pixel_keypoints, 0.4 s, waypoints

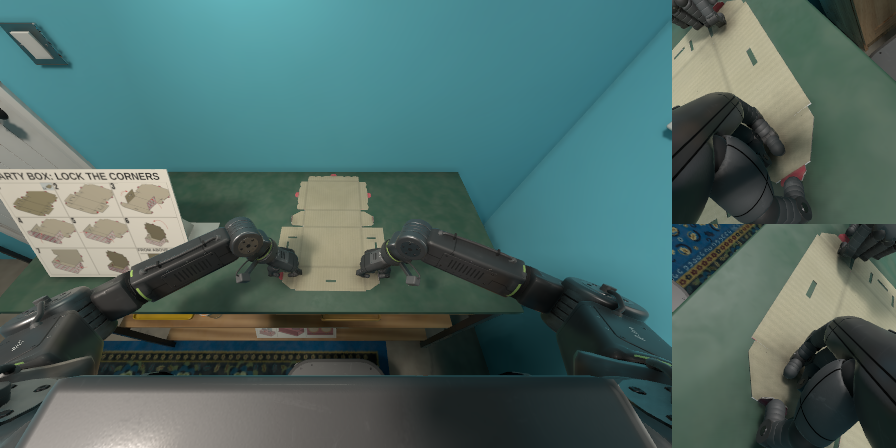R 109 150 636, 20 59 79, -98 4 21, 13, tips 15 22 90, 14 57 92, 5 37 62, -8 34 55, -18 33 50. L -147 148 639, -23 58 78, -97 -8 -23, 12, tips 14 -21 91, 15 -54 90, 5 -37 62, -9 -34 56, -18 -33 50. Base. Head 0 54. Camera 605, 0 -59 -81

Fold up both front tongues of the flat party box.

R533549508544578505529578508t500501500i497513504m501499501r500500500l499500500 L456547507444576501459577506t500496498i498492505m500500500r500500500l500500501 B500500500 E500499
